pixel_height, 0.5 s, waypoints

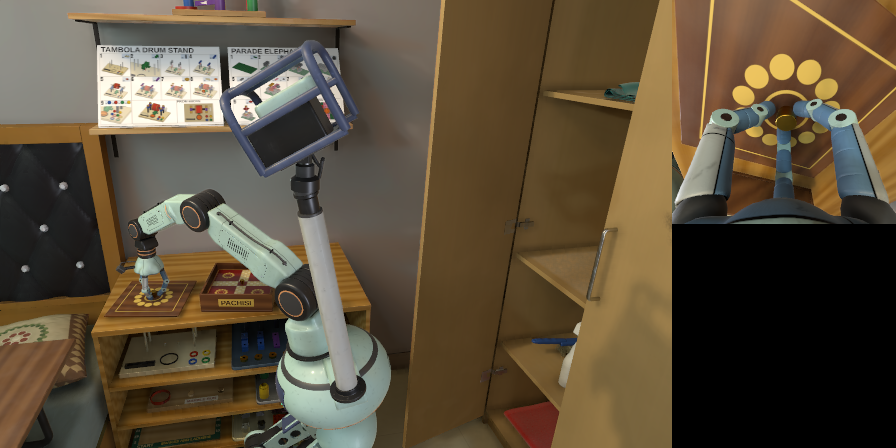R -639 831 1429, 0 100 0, 6 0 100, 25, tips 0 -20 147, 18 11 147, -18 10 147. Base. Camera 858, 0 36 93, 100 -1 0

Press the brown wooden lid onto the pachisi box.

R152293026500500500479t500517492i482489490m519489490 B499500500
